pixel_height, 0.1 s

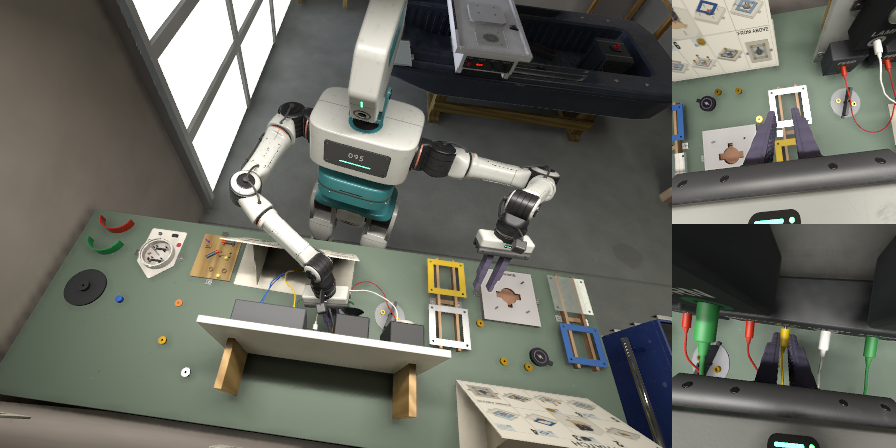R 57 1039 273, 21 91 -35, -96 26 11, 13. L 461 843 342, -6 91 -42, -99 -1 12, 25. Base. Camera 1112, 5 85 53, 100 -6 0

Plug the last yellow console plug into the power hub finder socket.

R332331073497501500487 L482285268500500500500 B500500500
